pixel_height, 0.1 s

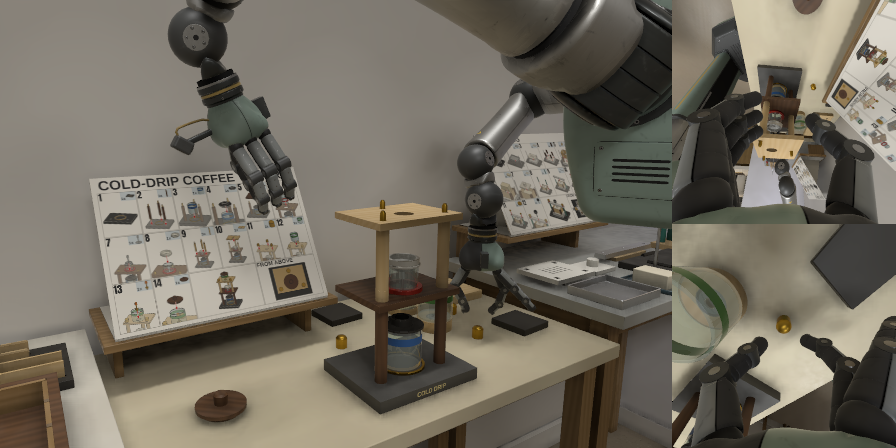R 307 393 1047, 0 100 0, 99 0 -15, 38, tips 0 -28 145, 23 103 129, 0 27 147, -23 103 129. L -108 105 759, 32 93 20, -53 0 85, 50, tips 0 35 145, 23 -33 146, 0 -33 147, -23 -33 147. Base. Camera 466, 0 20 98, 100 1 0

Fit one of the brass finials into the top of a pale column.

R478307068500500500500t500500500i500500500m500499500r500500500 L264192361500500500501t500500500i500500500m500500500r500500500 B500500500
